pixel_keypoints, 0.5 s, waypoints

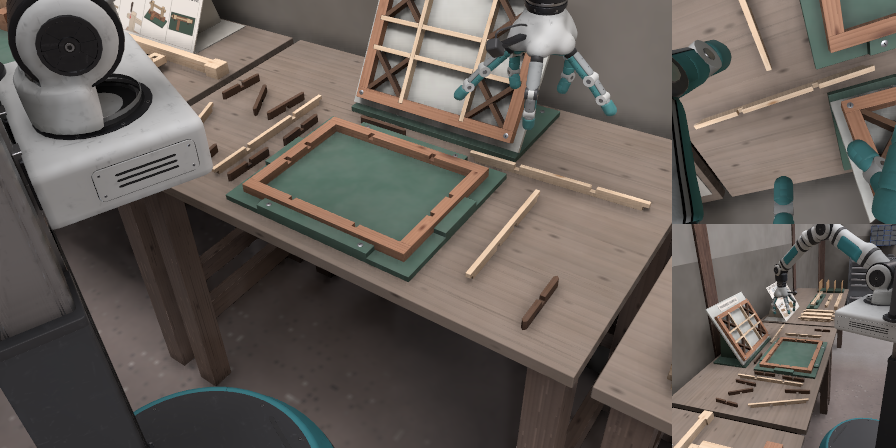R 315 -199 1118, 7 77 63, 33 -61 72, 113, tips 0 -69 147, 112 -36 129, 37 51 147, -37 51 147, -112 -36 129. Base. Camera 769, -8 -77 -63

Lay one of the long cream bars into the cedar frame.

R737211526715335543738295507t500516500i500499500m487483500r513483500l500499500 B500500500
